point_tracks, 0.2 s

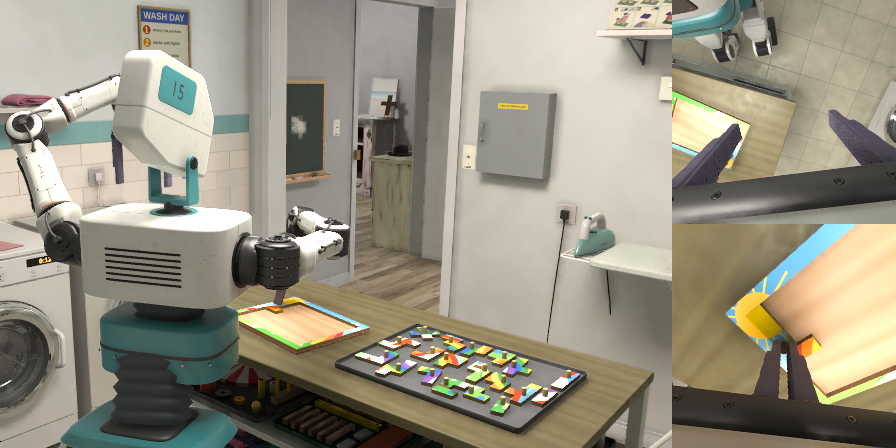R -168 222 2079, -28 93 23, -10 21 -97, 10. L -500 -113 1836, -2 98 21, -97 -7 25, 128. Base. Camera 697, 2 -98 -21
0: (288.7, 260.8, 2.051)
1: (278.7, 296.7, 2.093)
2: (276.9, 299.8, 2.065)
10: (140.9, 133.3, 1.810)
11: (117.3, 178.0, 1.854)
12: (168.5, 181.3, 1.817)
base: (0.000, 0.000, 0.000)

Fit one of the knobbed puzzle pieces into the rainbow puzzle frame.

0: (288.6, 261.4, 2.052)
1: (279.2, 296.5, 2.102)
2: (276.3, 301.3, 2.057)
10: (141.0, 133.3, 1.810)
11: (117.3, 178.0, 1.854)
12: (168.5, 181.4, 1.818)
